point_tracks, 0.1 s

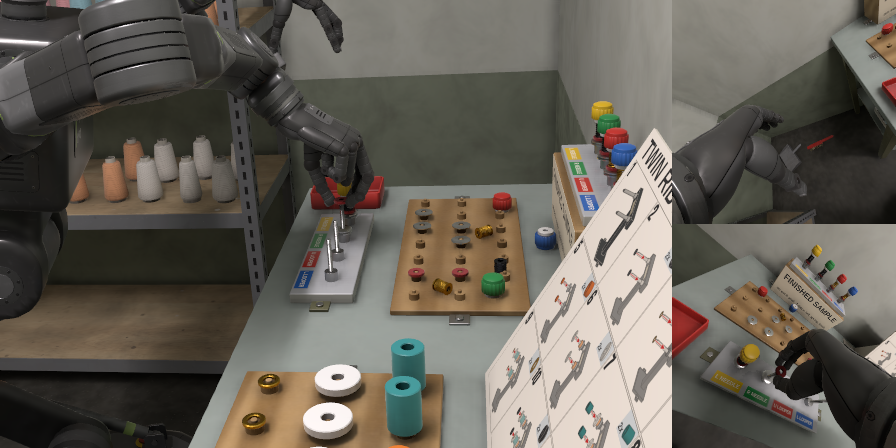R 5 -39 1194, 11 92 38, 98 -4 -17, 14, tips 15 33 124, 23 61 125, 6 62 125, -11 43 56, -22 42 51. L -57 -315 1563, 7 92 39, -99 11 -8, 96, tips 15 12 123, 21 -106 124, 4 -106 125, -13 -107 122, -28 -104 102. Base. Camera 508, -7 -92 -39
0: (329.4, 110.0, 1.148)
1: (326.8, 195.4, 1.196)
2: (351.2, 194.2, 1.191)
3: (0.015, 0.033, 0.124)
4: (0.023, 0.061, 0.125)
5: (0.006, 0.062, 0.125)
6: (-0.011, 0.043, 0.056)
7: (-0.022, 0.042, 0.051)
10: (297.8, -21.0, 1.517)
11: (271.3, 50.7, 1.558)
12: (335.5, 44.7, 1.568)
13: (0.015, 0.012, 0.123)
14: (0.021, -0.106, 0.124)
15: (0.004, -0.106, 0.125)
16: (-0.013, -0.107, 0.122)
17: (-0.028, -0.104, 0.102)
base: (0.000, 0.000, 0.000)

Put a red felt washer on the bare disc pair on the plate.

0: (329.7, 116.3, 1.151)
1: (332.0, 200.9, 1.198)
2: (346.3, 200.2, 1.195)
3: (0.015, 0.041, 0.122)
4: (0.023, 0.056, 0.124)
5: (0.006, 0.058, 0.124)
6: (-0.011, 0.043, 0.055)
10: (297.7, -21.1, 1.517)
11: (271.2, 50.7, 1.558)
12: (335.4, 44.7, 1.568)
